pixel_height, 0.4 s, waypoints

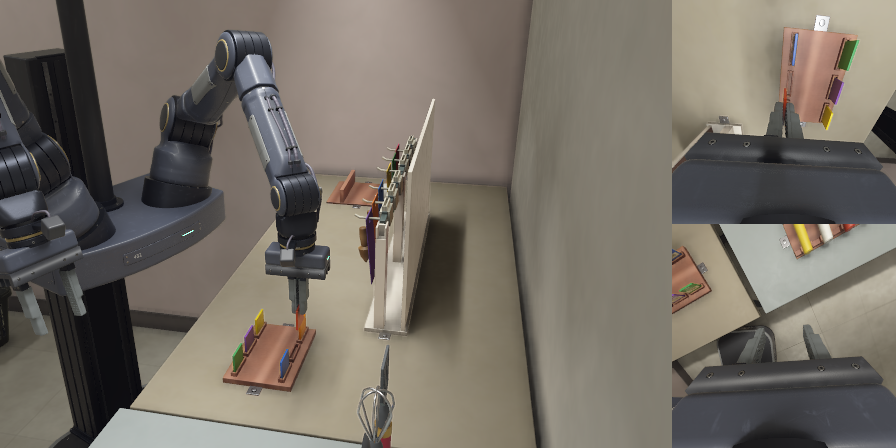R -418 495 792, 21 97 -14, -55 0 -83, 54. L -71 602 999, 0 100 0, -98 0 21, 4. Base. Camera 717, 0 40 92, 100 0 0

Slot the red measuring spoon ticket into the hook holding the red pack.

R059316222500500500500 L328232231500500500501 B500500500
